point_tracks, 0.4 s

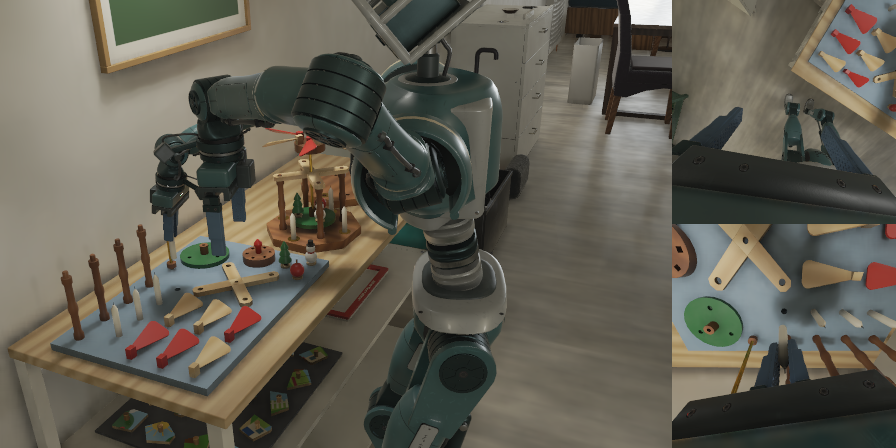R -387 23 1593, -12 89 45, -17 42 -89, 13. L -166 9 1061, 3 90 43, 13 -42 90, 110. Base. Camera 1613, -3 -91 -42
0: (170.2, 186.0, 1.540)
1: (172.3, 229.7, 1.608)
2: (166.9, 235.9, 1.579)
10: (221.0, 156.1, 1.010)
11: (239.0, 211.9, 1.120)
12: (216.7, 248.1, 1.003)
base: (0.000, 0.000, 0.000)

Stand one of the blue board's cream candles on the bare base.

0: (168.5, 136.2, 1.511)
1: (170.0, 183.8, 1.574)
2: (166.3, 187.1, 1.556)
10: (221.1, 156.0, 1.011)
11: (239.1, 211.8, 1.120)
12: (216.7, 248.0, 1.003)
